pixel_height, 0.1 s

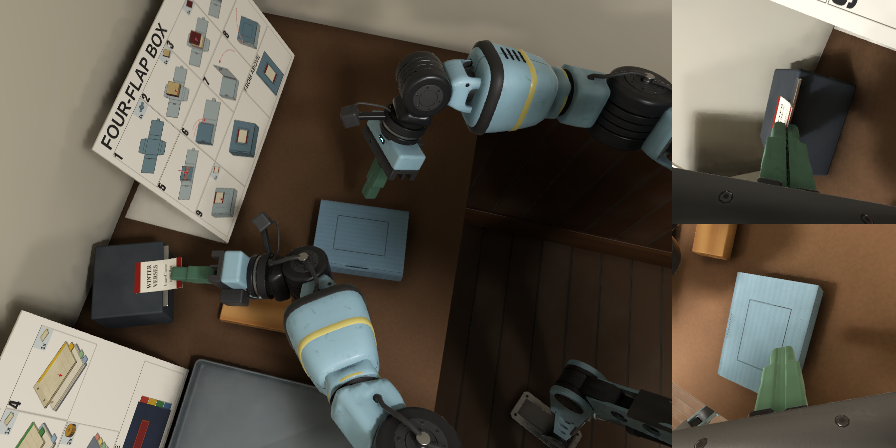R 80 849 408, -29 88 -38, -33 28 90, 0. L -220 860 263, -97 23 8, 24 97 4, 0. Base. Camera 943, 2 93 38, 100 -3 0

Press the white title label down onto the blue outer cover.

R370189094500500500501 L183273087500500500499
